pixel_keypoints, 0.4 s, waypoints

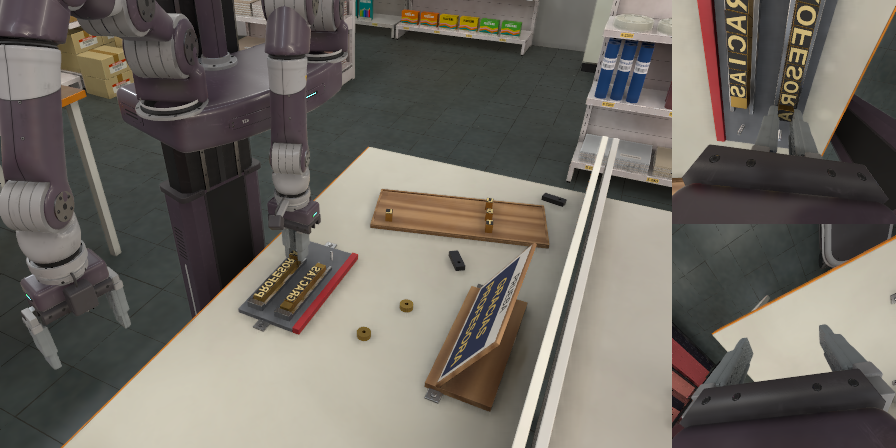R -352 160 798, 2 82 57, 69 -43 59, 94. L -82 57 1174, 2 82 58, -89 -25 39, 19. Base. Camera 751, -2 -82 -57

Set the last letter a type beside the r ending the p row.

R228569500 L455473501455543498463547504 B500500500
